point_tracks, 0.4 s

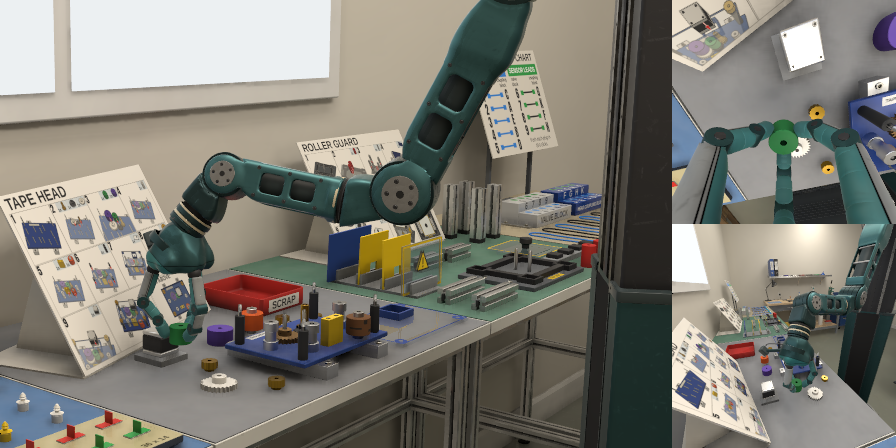R -233 157 1679, -2 98 19, 99 -1 14, 28, tips 0 -22 152, 19 11 152, -20 11 152. Base. Camera 1401, 3 -98 -19
0: (179.5, 249.5, 1.657)
1: (163.8, 327.8, 1.676)
2: (196.0, 327.2, 1.683)
3: (0.000, -0.022, 0.152)
4: (0.019, 0.011, 0.152)
5: (-0.020, 0.011, 0.152)
base: (0.000, 0.000, 0.000)

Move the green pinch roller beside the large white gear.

0: (176.5, 276.0, 1.662)
1: (165.3, 353.7, 1.681)
2: (187.6, 353.3, 1.686)
3: (0.000, -0.014, 0.148)
4: (0.008, 0.004, 0.146)
5: (-0.008, 0.004, 0.146)
